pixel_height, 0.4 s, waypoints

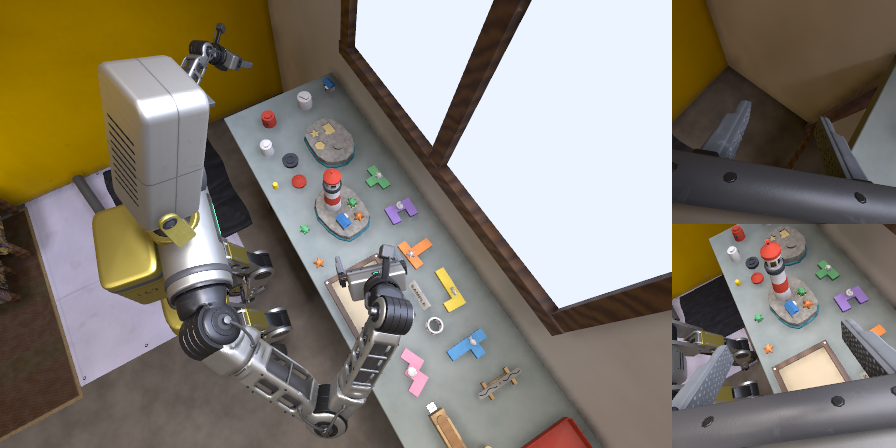R 68 815 258, -16 67 72, 98 0 21, 110. L -345 1068 1093, 39 73 56, 81 1 -58, 65. Base. Camera 1175, 0 92 38, 100 0 0

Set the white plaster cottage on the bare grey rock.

R364256360500500500500 L240060107500500500500 B500500387
